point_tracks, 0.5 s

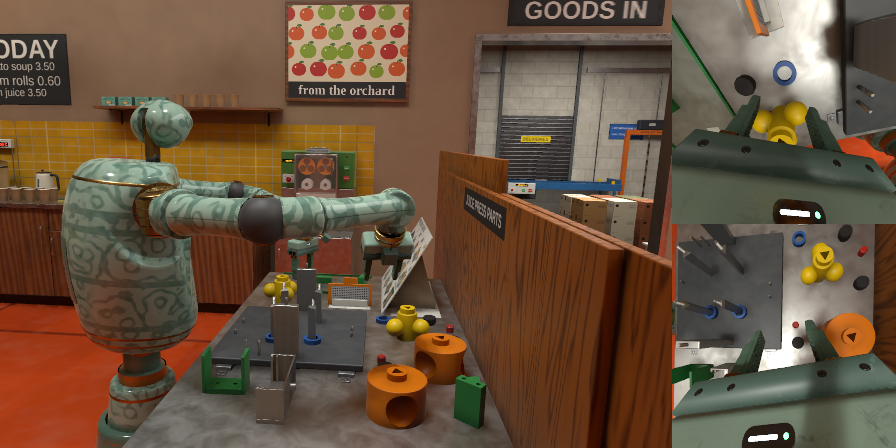R 107 120 1160, -8 74 66, 99 0 13, 58. L -113 168 1641, -3 98 18, -58 13 -81, 64. Base. Camera 1418, 2 -99 -17
0: (387.4, 236.9, 1.080)
1: (363.8, 273.5, 1.155)
2: (395.5, 273.0, 1.164)
10: (302.3, 238.0, 1.619)
11: (293.6, 275.3, 1.607)
12: (309.3, 270.0, 1.675)
base: (0.000, 0.000, 0.000)

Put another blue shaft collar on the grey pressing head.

0: (387.4, 237.0, 1.080)
1: (363.8, 273.6, 1.155)
2: (395.6, 273.1, 1.164)
10: (307.3, 252.7, 1.629)
11: (299.0, 290.0, 1.617)
12: (314.3, 284.0, 1.686)
